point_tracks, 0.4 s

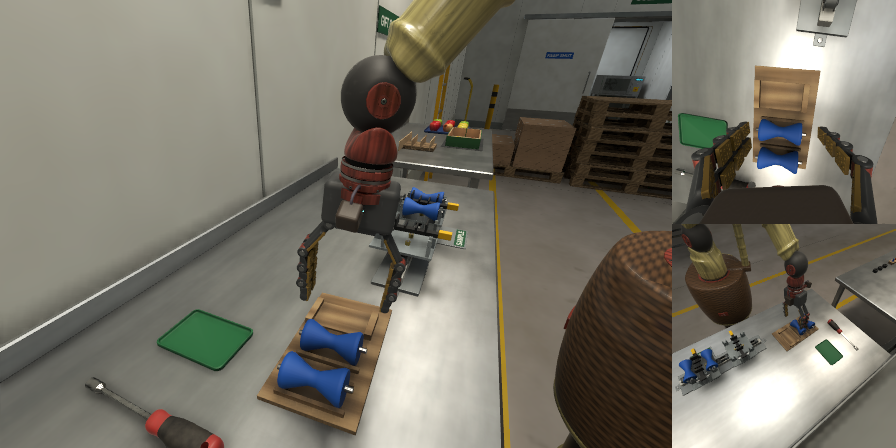R 15 105 485, -11 88 45, 97 19 -14, 104. Base. Camera 411, 3 -90 -44
0: (356.7, 222.0, 0.430)
1: (305.3, 284.2, 0.493)
2: (386.8, 302.9, 0.476)
base: (0.000, 0.000, 0.000)

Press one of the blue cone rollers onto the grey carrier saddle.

0: (335.5, 239.4, 0.421)
1: (293.6, 301.5, 0.491)
2: (374.2, 323.1, 0.456)
